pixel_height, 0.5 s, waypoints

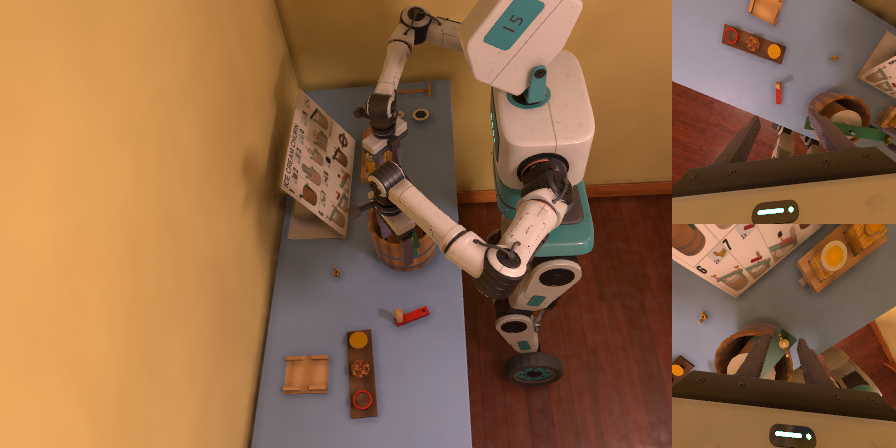R -65 1371 1196, 0 100 0, 76 0 65, 51. L -56 1254 847, 0 100 0, -48 0 88, 90. Base. Camera 1590, -13 79 59, 99 16 0

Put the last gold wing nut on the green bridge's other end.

R389166236500502500501 L390246323500486501500
